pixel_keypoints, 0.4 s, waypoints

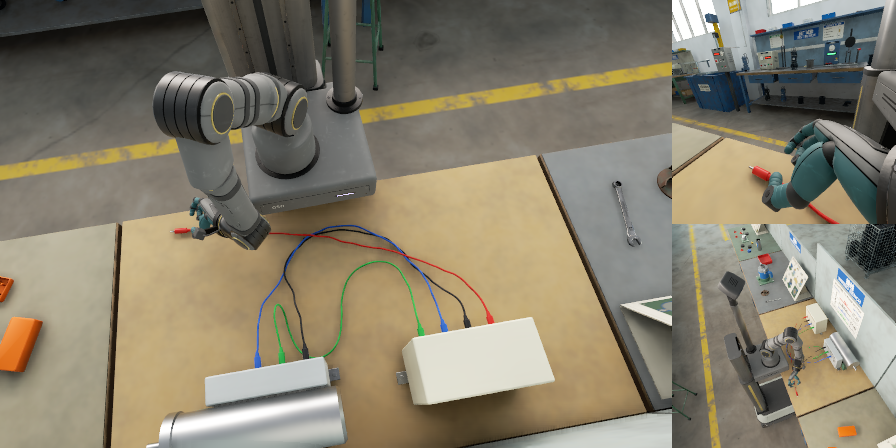R -338 -2 963, -72 43 54, -22 -89 40, 18, tips 14 18 91, 14 60 91, 5 36 62. Base. Camera 918, -3 -41 -91

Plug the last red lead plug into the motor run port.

R383459511355502512354485509t500500500i500500500m500500499 B500500500
